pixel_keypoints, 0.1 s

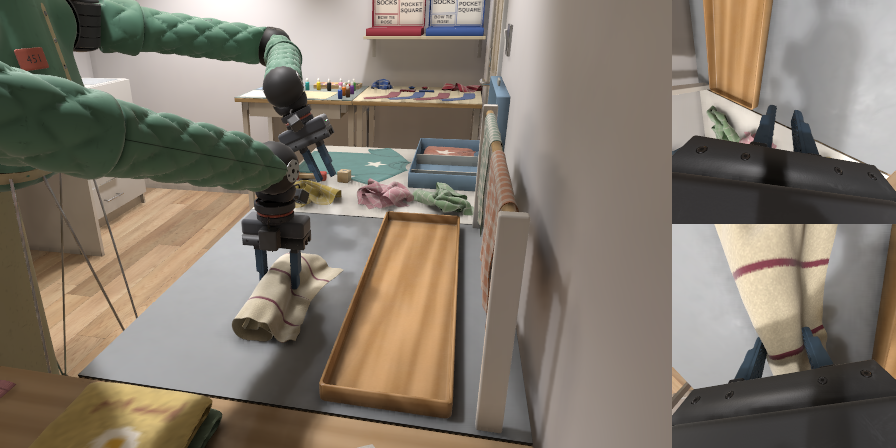R -101 100 968, 2 93 38, 97 7 -23, 49. L -25 -114 1214, 43 87 24, -88 33 35, 23. Base. Camera 494, -1 -93 -38

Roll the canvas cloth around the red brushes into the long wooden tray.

R439489500426579500459584501 L465351500
